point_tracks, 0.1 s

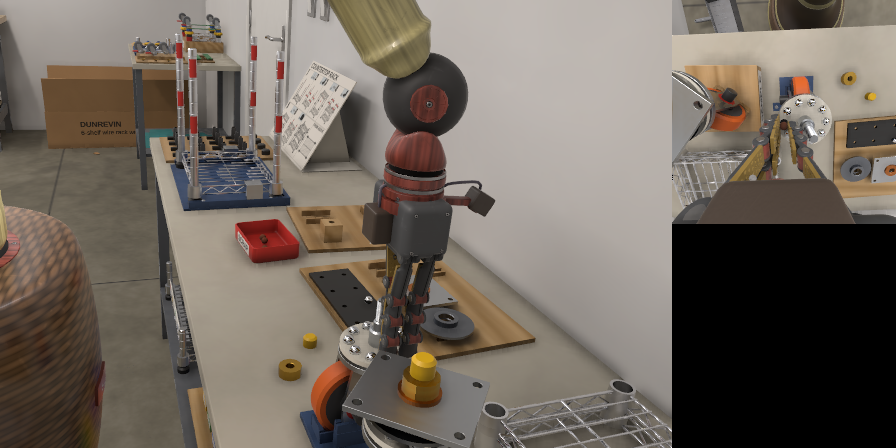R 67 131 703, -7 92 38, -32 -38 87, 12. Base. Camera 542, 7 -92 -38
0: (405.3, 241.6, 0.657)
1: (399.0, 344.5, 0.689)
2: (387.7, 329.3, 0.717)
base: (0.000, 0.000, 0.000)

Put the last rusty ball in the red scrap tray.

0: (409.0, 208.7, 0.643)
1: (401.9, 314.7, 0.676)
2: (391.1, 301.5, 0.702)
